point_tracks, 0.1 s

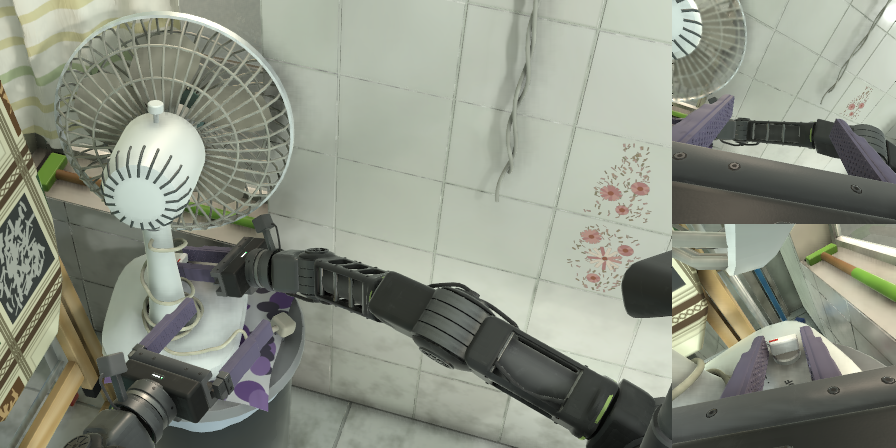R -258 63 1893, -88 -6 47, 43 -51 74, 38. L -142 123 1420, 50 -59 64, 85 19 -49, 110. Camera 1928, 2 -67 -74
0: (241.6, 265.8, 1.836)
1: (172.7, 269.9, 1.871)
2: (191.1, 251.3, 1.914)
10: (166.6, 384.4, 1.344)
11: (265.1, 332.6, 1.388)
12: (183.1, 308.3, 1.452)

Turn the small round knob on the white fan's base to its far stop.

0: (247.1, 259.8, 1.852)
1: (177.6, 268.5, 1.877)
2: (187.8, 253.5, 1.912)
10: (166.6, 384.5, 1.344)
11: (265.1, 332.7, 1.388)
12: (183.0, 308.4, 1.452)
